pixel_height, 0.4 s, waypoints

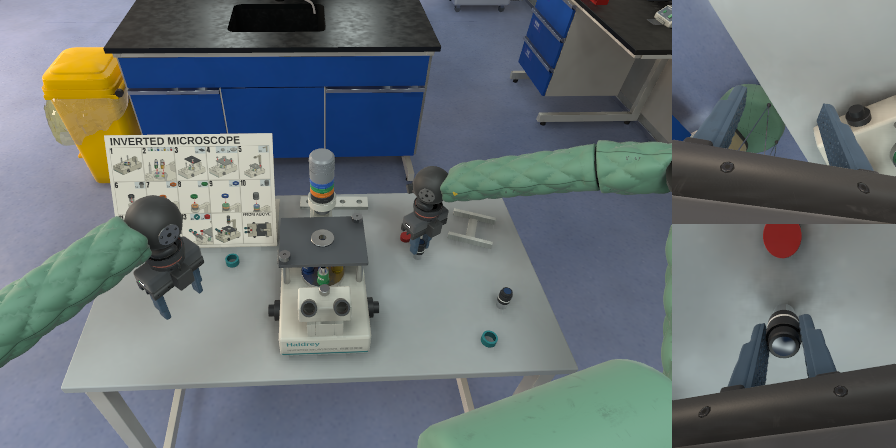R 234 906 828, 0 100 0, 84 0 55, 29. L -286 746 536, -1 100 0, 61 0 80, 67. Camera 950, 1 71 71, 100 -2 0

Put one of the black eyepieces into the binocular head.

R412241129514474499489 L180298204
